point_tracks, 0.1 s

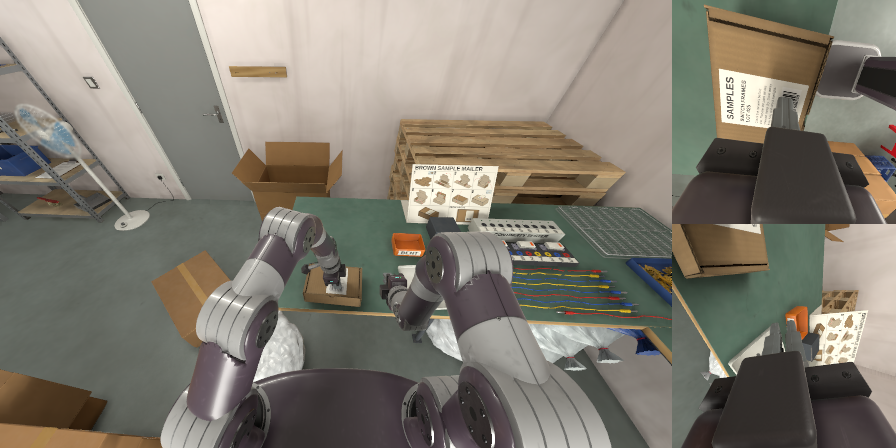R 175 184 758, -3 -16 99, -2 -99 -16, 10. L 5 231 846, 18 71 68, -10 70 -70, 0. Base. Camera 840, 0 -71 -70
0: (397.6, 294.3, 0.640)
1: (386.7, 281.6, 0.761)
2: (386.8, 273.2, 0.756)
10: (330.3, 265.7, 0.764)
11: (336.1, 286.5, 0.839)
12: (336.6, 281.7, 0.853)
base: (0.000, 0.000, 0.000)

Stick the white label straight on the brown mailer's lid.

0: (398.1, 294.2, 0.640)
1: (386.9, 287.1, 0.764)
2: (387.1, 267.5, 0.753)
10: (327.9, 260.4, 0.743)
11: (334.1, 282.2, 0.818)
12: (334.6, 277.4, 0.832)
